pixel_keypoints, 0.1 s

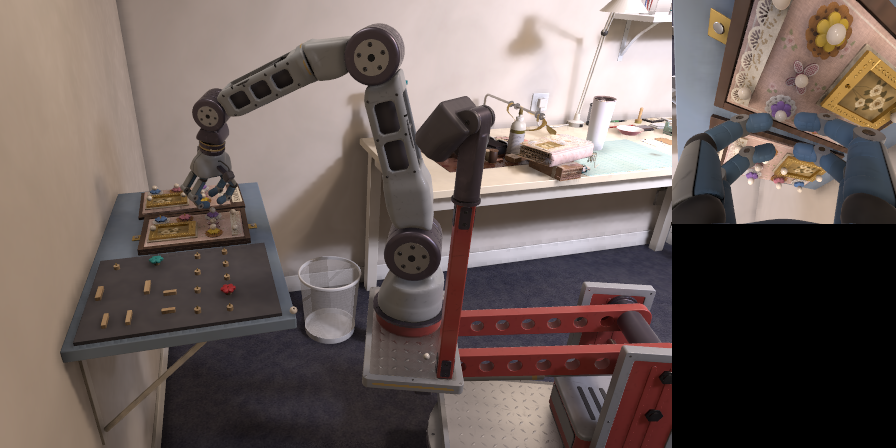R -318 -55 1258, -19 79 59, -72 29 -63, 20, tips 19 -18 131, 18 18 131, -18 17 130, -18 -17 130. Base. Camera 1382, 0 -90 -44

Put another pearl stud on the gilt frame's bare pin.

R382409468385470468373475471t500501500i500500500m500500500r500499500 B500500500
